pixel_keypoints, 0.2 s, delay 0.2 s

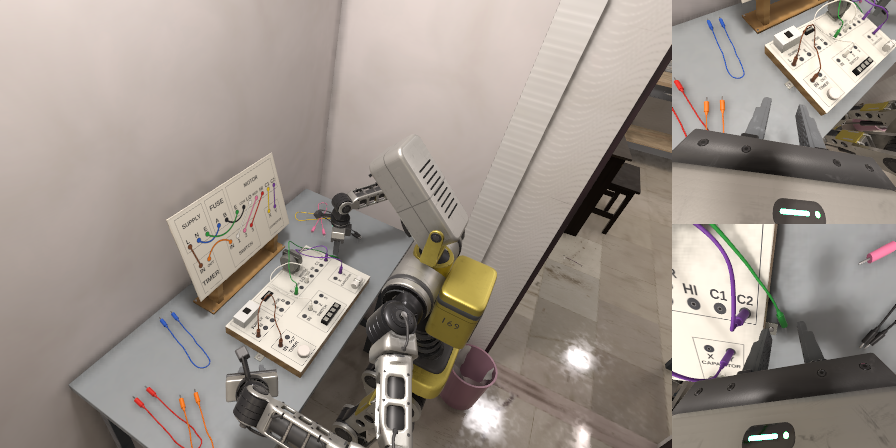R 1 89 1562, -10 76 64, 9 -63 77, 36. L -207 361 1011, -21 3 98, 98 -2 21, 36. Base. Camera 1960, 12 -76 -63

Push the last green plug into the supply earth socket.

R502501504498544504499529504
